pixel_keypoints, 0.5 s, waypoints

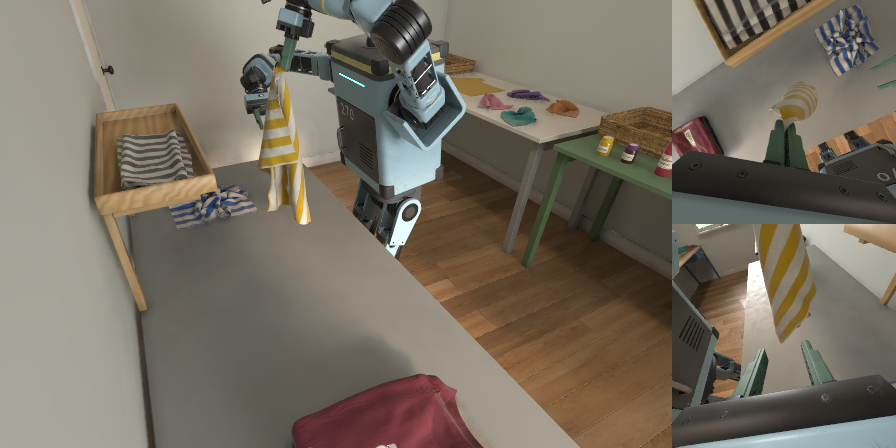R -227 -340 1360, 34 86 -37, -92 22 -33, 46. L -129 -409 1023, -29 87 41, 25 -34 91, 2. Base. Camera 1611, 0 -83 -56

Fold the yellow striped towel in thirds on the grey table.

R423309489440345484424349487 L455186499444262495443262502 B500500500
